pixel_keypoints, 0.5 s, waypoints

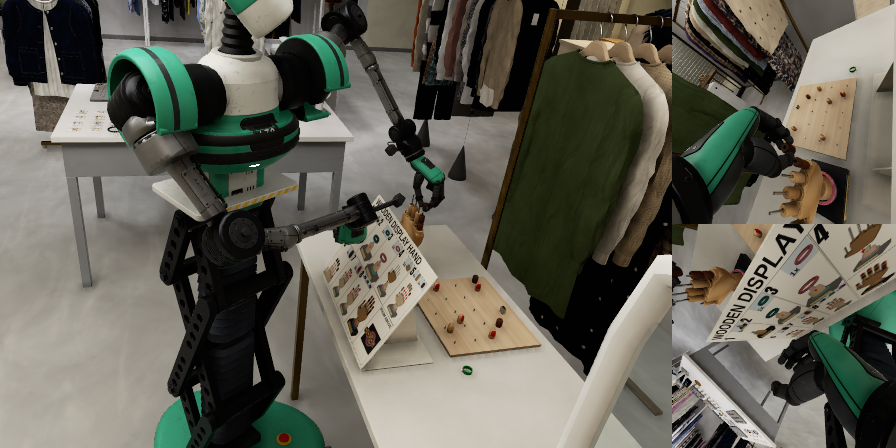R 29 -18 1446, -33 -38 87, 19 87 45, 28, tips 15 25 124, 21 69 125, 4 68 125, -12 69 122, -28 71 109. L 260 -57 1571, -4 89 45, -84 -28 46, 9, tips 15 -34 124, 24 -58 125, 6 -58 125, -10 -42 56, -22 -42 51. Base. Camera 937, 10 -87 -48

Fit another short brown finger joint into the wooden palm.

R527515500508474499512502501t500500500m500500500r500500500l500500500 L589394515582451513588453518t501491497i499506498m501503498r500501501l500500500 B500500500
